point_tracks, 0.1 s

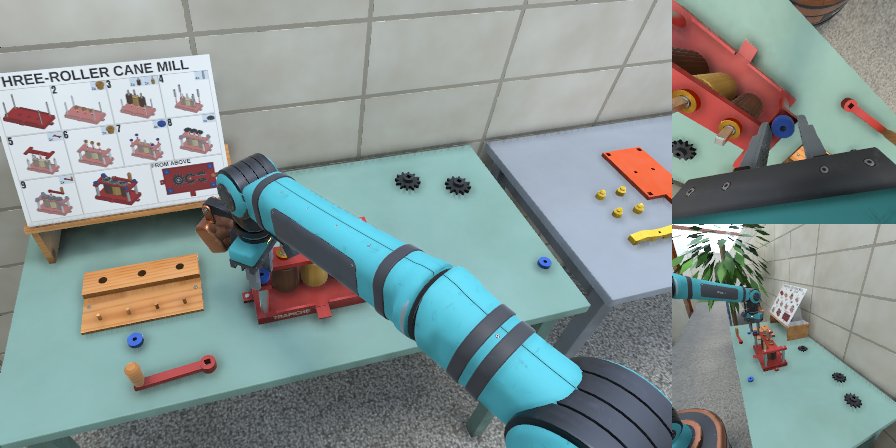R -142 95 917, -3 69 72, -38 66 -65, 37. Camera 869, 4 -69 -72
0: (254.8, 230.0, 0.830)
1: (267.2, 262.6, 0.935)
2: (252.8, 284.4, 0.898)

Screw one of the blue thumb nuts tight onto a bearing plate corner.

0: (255.0, 229.8, 0.831)
1: (258.7, 261.8, 0.936)
2: (261.9, 285.2, 0.898)
